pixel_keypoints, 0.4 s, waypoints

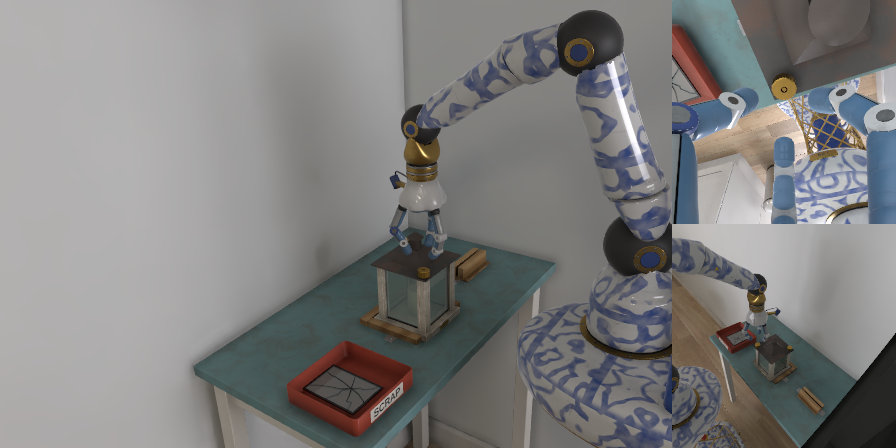R 175 46 1251, 7 91 40, 100 -7 -2, 44, tips 0 -30 147, 26 14 147, -26 15 147. Base. Camera 773, -7 -91 -40

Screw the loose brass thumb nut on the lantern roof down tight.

R592417484578513464605494504t500489500i510506500m490506500 B500500500
